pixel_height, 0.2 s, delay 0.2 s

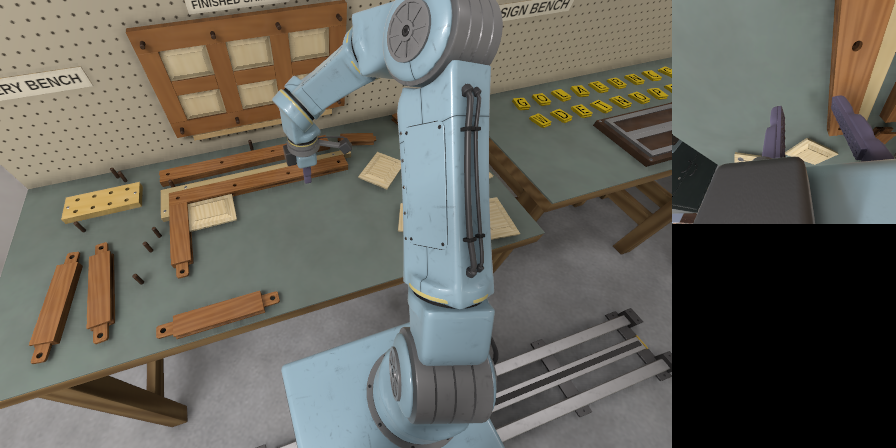R -69 557 551, 1 100 0, -32 0 95, 48. Base. Camera 634, 0 80 59, 100 0 0

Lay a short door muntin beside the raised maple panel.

R306176077 B500436500
